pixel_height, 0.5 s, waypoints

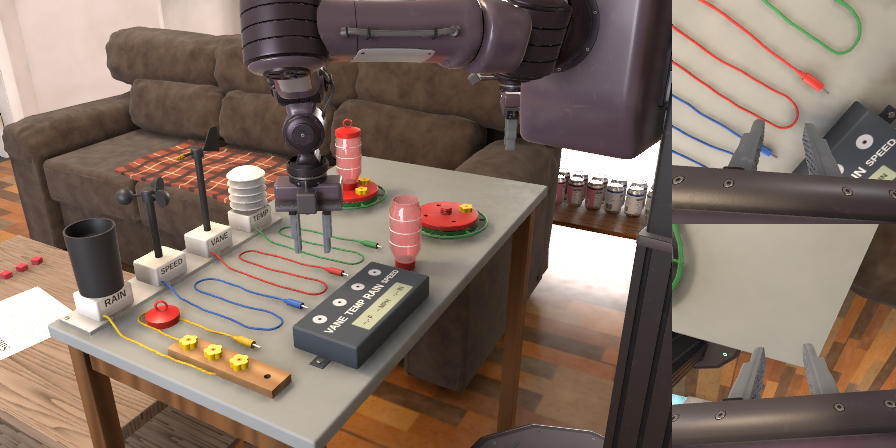R 379 456 1423, 0 100 0, 17 0 98, 38. L -60 496 1009, 1 100 0, 100 -1 -6, 39. Base. Camera 577, -2 41 91, 100 4 0

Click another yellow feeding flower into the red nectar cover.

R509141122500500500500 L257301081500491501500 B500500500
